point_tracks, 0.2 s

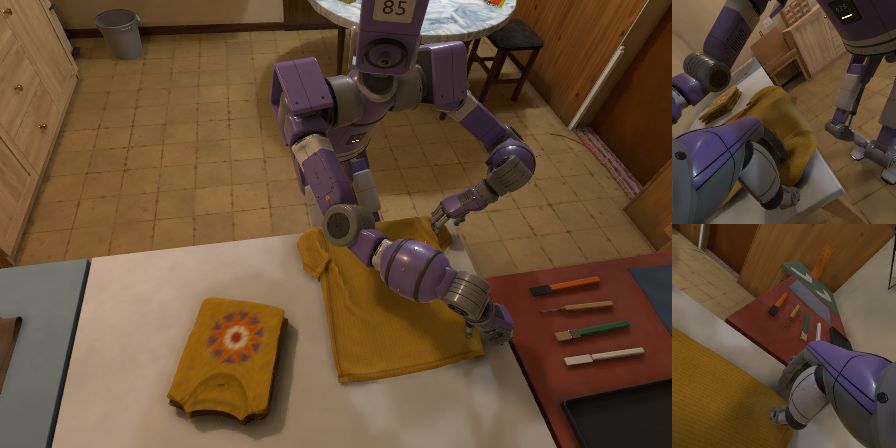R 330 251 921, -9 69 72, 99 -4 16, 31, tips 15 24 124, 21 70 125, 4 70 125, -13 71 122. L 308 -2 1112, -5 61 79, 98 -12 16, 44, tips 15 -17 124, 21 -77 125, 4 -77 125, -13 -77 122. Base. Camera 1695, 5 -62 -79
0: (498.4, 303.8, 0.835)
1: (468.1, 333.0, 0.917)
2: (488.9, 331.1, 0.925)
3: (0.015, 0.024, 0.124)
4: (0.021, 0.070, 0.125)
5: (0.004, 0.070, 0.125)
6: (-0.013, 0.071, 0.122)
10: (458.9, 193.3, 1.018)
11: (456.8, 221.1, 1.117)
12: (435.1, 223.8, 1.107)
13: (0.015, -0.017, 0.124)
14: (0.021, -0.077, 0.125)
15: (0.004, -0.077, 0.125)
16: (-0.013, -0.077, 0.122)
base: (0.000, 0.000, 0.000)

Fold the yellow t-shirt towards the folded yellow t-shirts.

0: (496.7, 305.6, 0.841)
1: (466.8, 334.4, 0.923)
2: (487.4, 332.6, 0.931)
3: (0.015, 0.023, 0.124)
10: (457.8, 195.8, 1.025)
11: (455.9, 223.2, 1.125)
12: (434.2, 225.9, 1.114)
16: (-0.013, -0.078, 0.122)
